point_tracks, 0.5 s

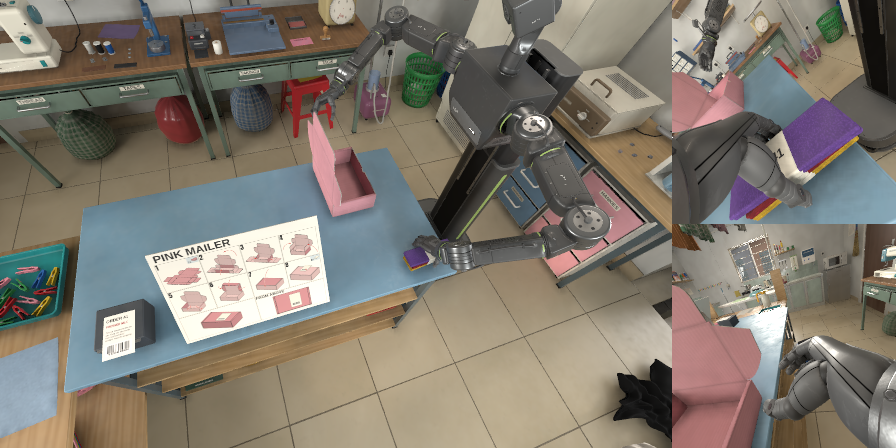R -44 -407 1213, 2 100 3, -100 2 -7, 44, tips 13 11 104, 18 67 106, 4 67 105, -10 69 102, -23 70 92. L 312 101 1070, -5 54 84, 37 79 -48, 76, tips 13 5 104, 18 -84 105, 3 -84 105, -10 -84 102, -23 -84 88. Base. Camera 1777, 6 -54 -84
0: (322.8, 85.3, 1.209)
1: (331.7, 117.0, 1.215)
2: (315.1, 117.0, 1.211)
3: (0.013, 0.011, 0.104)
4: (0.018, 0.067, 0.106)
5: (0.004, 0.067, 0.105)
6: (-0.010, 0.069, 0.102)
7: (-0.023, 0.070, 0.092)
10: (438.6, 234.8, 0.969)
11: (434.5, 264.9, 1.047)
12: (420.0, 241.2, 1.093)
13: (0.013, 0.005, 0.104)
14: (0.018, -0.084, 0.105)
15: (0.003, -0.084, 0.105)
16: (-0.010, -0.084, 0.102)
17: (-0.023, -0.084, 0.088)
base: (0.000, 0.000, 0.000)

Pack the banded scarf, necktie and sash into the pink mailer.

0: (322.7, 85.3, 1.209)
1: (331.7, 117.0, 1.215)
2: (315.1, 117.0, 1.211)
3: (0.013, 0.011, 0.105)
6: (-0.011, 0.068, 0.102)
7: (-0.023, 0.071, 0.092)
10: (438.1, 235.8, 0.975)
11: (433.2, 264.5, 1.055)
12: (420.3, 243.3, 1.097)
13: (0.013, -0.001, 0.104)
14: (0.018, -0.079, 0.105)
15: (0.003, -0.078, 0.105)
16: (-0.010, -0.078, 0.102)
17: (-0.023, -0.080, 0.090)
